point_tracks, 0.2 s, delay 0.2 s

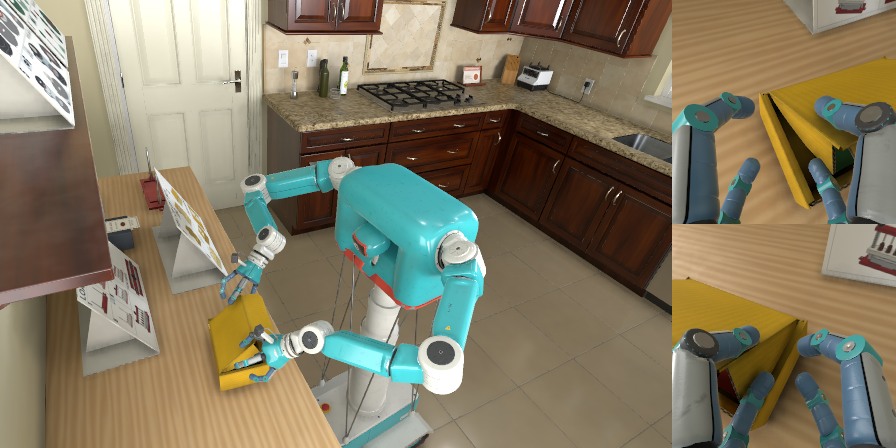R -309 225 1279, -52 83 -23, -25 11 96, 44, tips 0 -34 123, 23 0 121, 0 23 121, -21 0 121. L -224 350 1110, -84 39 39, -35 -92 17, 67, tips 0 41 123, 39 0 123, 0 -39 123, -41 0 124. Base. Camera 1029, 9 -83 -55
0: (253.1, 264.8, 1.306)
1: (230.6, 299.9, 1.248)
2: (230.2, 298.6, 1.310)
3: (0.000, -0.034, 0.123)
4: (0.023, 0.000, 0.121)
5: (0.000, 0.023, 0.121)
6: (-0.021, 0.000, 0.121)
10: (284.6, 346.5, 1.064)
11: (242.3, 343.1, 1.117)
12: (252.8, 376.1, 1.103)
13: (0.000, 0.041, 0.123)
14: (0.039, 0.000, 0.123)
15: (0.000, -0.039, 0.123)
16: (-0.041, 0.000, 0.124)
base: (0.000, 0.000, 0.000)

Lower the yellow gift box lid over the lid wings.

0: (251.7, 256.5, 1.292)
1: (229.3, 292.6, 1.239)
2: (227.8, 289.4, 1.303)
3: (0.000, -0.033, 0.122)
4: (0.027, 0.000, 0.123)
5: (0.000, 0.027, 0.122)
6: (-0.025, 0.000, 0.123)
10: (282.8, 345.7, 1.056)
11: (243.1, 344.2, 1.119)
12: (251.2, 377.2, 1.091)
13: (0.000, 0.038, 0.123)
14: (0.040, 0.000, 0.123)
16: (-0.041, 0.000, 0.123)
